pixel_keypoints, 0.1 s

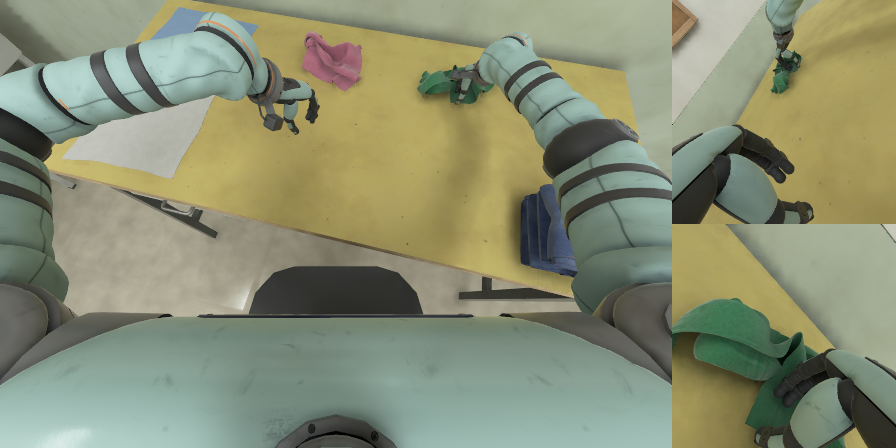R 367 -387 674, 0 31 95, 24 -92 31, 30, tips 13 18 105, 18 61 105, 4 60 105. L -69 -214 478, 0 32 95, -69 69 -23, 30, tips 13 -18 105, 17 -61 105, 4 -61 106. Base. Head 0 63. Camera 1326, 0 -32 -95

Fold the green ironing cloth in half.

R644247505620316506620300502t500503500i500498500m500498500 L457267501457360499476338502t500500500i500500500m500500500 B500500500 E500499
